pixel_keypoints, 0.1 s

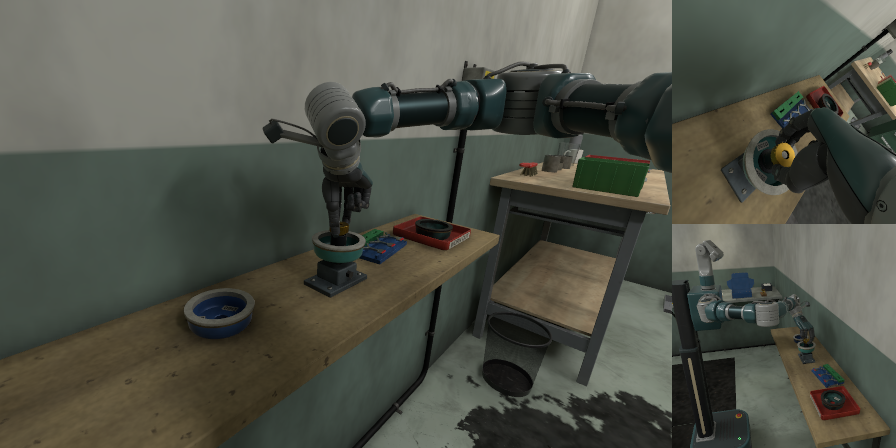R 2 4 642, -4 95 32, 26 -29 92, 25, tips 12 27 124, 24 66 125, 6 69 125, -9 40 61, -21 40 56. Base. Camera 1165, 5 -95 -31

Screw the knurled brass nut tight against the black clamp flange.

R503404502497505513503498490t507538483i497483494m499480492r499500497l500500498 B500500500
